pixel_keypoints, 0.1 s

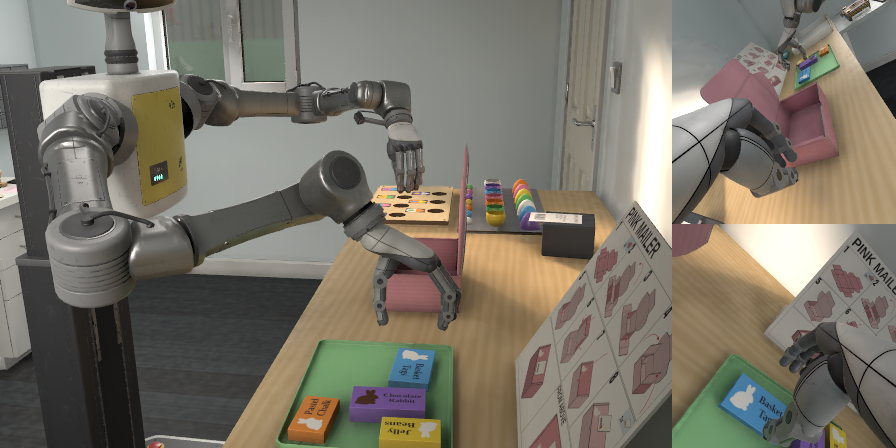R 114 137 1014, 4 98 19, 98 0 -20, 72, tips 11 7 134, 25 95 135, 7 96 135, -11 96 132. L 150 -85 1528, 6 99 10, -18 -9 98, 6, tips 17 -39 134, 25 -61 135, 7 -61 136, -11 -62 131. Base. Camera 1347, -3 -96 -28

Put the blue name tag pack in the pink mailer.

R574545503547660503605664500t499500500i500500500m500500500r500500500 L562362500565442498567442502t500500500i500500500m501500500 B500500500
